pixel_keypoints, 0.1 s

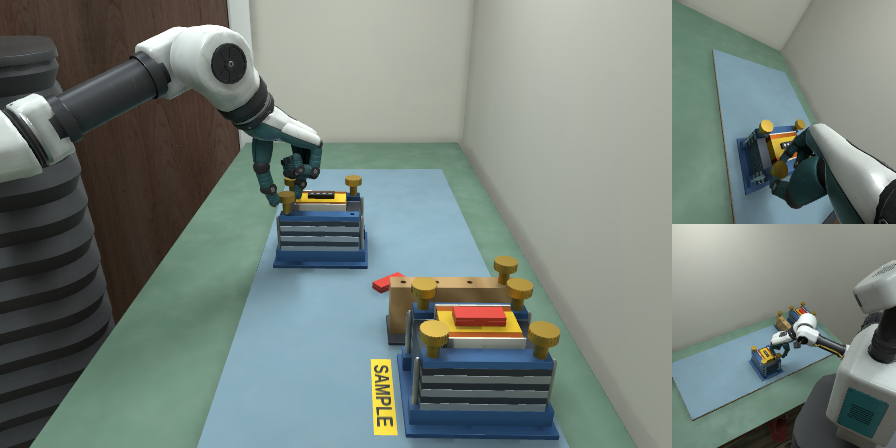R -71 -44 766, 2 91 42, 73 -30 62, 13, tips 17 27 124, 15 66 125, 7 45 70, -10 42 62, -21 40 56. Base. Camera 398, -1 -91 -41

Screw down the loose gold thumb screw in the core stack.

R445328500440459498460448502t492499500i506502500m500500499r500500500l500500500 B500500500
